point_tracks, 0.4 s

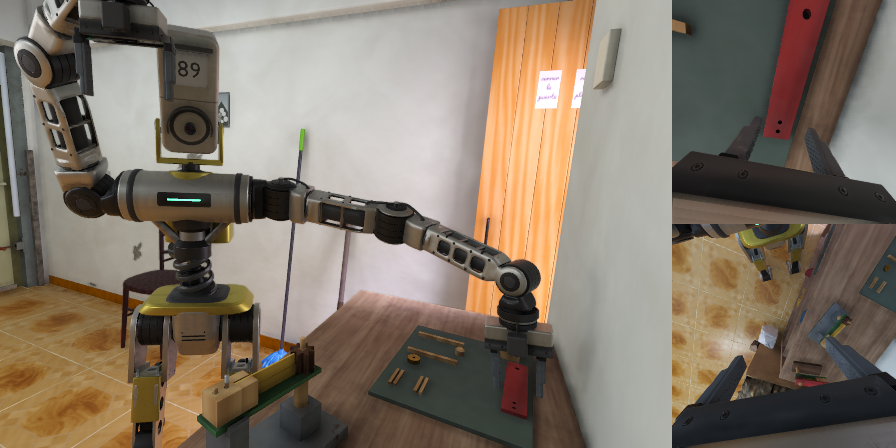R -332 -214 575, -5 99 16, 99 2 16, 110. L 345 306 682, 6 99 11, 88 0 -48, 61. Base. Camera 1311, 5 -99 -17
0: (123.8, 8.0, 0.555)
1: (82.8, 85.9, 0.564)
2: (170.7, 92.5, 0.585)
10: (516.7, 323.3, 0.669)
11: (541.3, 388.8, 0.663)
12: (493.6, 379.6, 0.701)
base: (0.000, 0.000, 0.000)

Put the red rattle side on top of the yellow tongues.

0: (123.9, 8.0, 0.555)
1: (82.9, 86.0, 0.564)
2: (170.7, 92.5, 0.586)
10: (514.8, 328.6, 0.671)
11: (537.9, 393.6, 0.667)
12: (493.3, 384.7, 0.703)
